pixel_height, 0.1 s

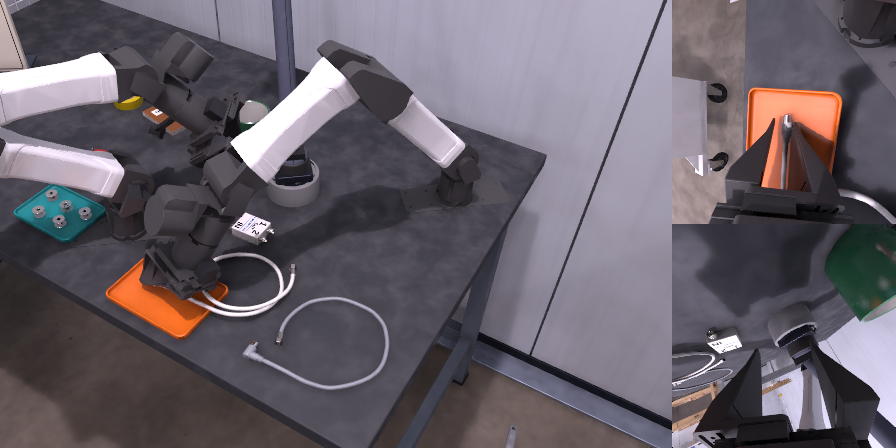R -173 754 942, 71 70 8, 17 -27 95, 64. L -286 822 716, -50 86 -14, 56 44 70, 23. Camera 844, 1 70 72, 100 -2 0

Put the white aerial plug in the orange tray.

R231156090 L150275023500500499500
